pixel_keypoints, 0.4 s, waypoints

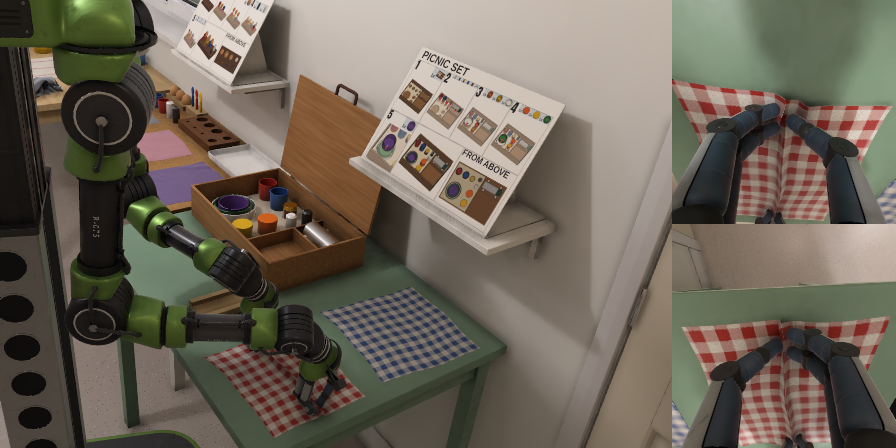R -41 371 1386, -9 86 50, -79 24 -56, 2, tips 0 -10 145, 12 11 146, -12 9 147. L -178 270 1537, -8 87 49, 79 -24 56, 6, tips 0 11 146, 12 -13 147, -12 -11 147. Base. Camera 1027, 9 -86 -49

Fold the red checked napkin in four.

R484702501482764499475769502t500501500i500494500m500495500 L423612501425673500418677502t500494500i500508500m500506500 B500500500
